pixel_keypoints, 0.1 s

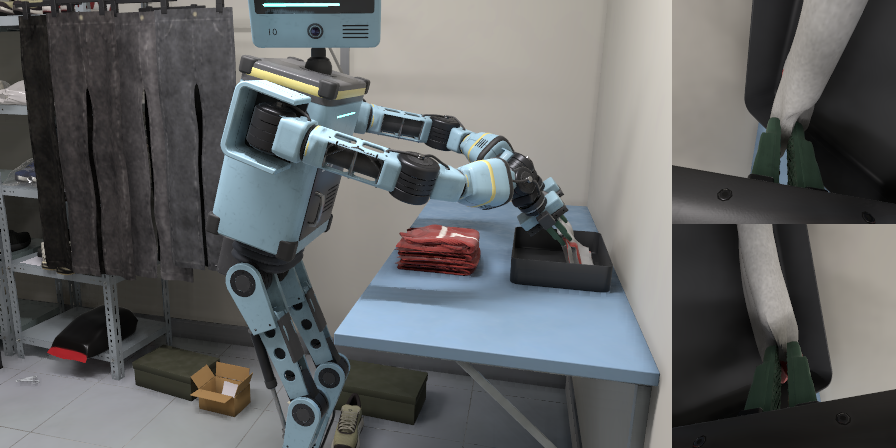R 583 37 1585, 69 65 32, 72 -60 -35, 8. L 638 -10 1764, 69 67 29, -72 58 37, 8. Base. Camera 1361, 0 -97 -25

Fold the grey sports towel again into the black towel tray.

R695475502717527503724520504 L694451502715499502720493504 B500500500
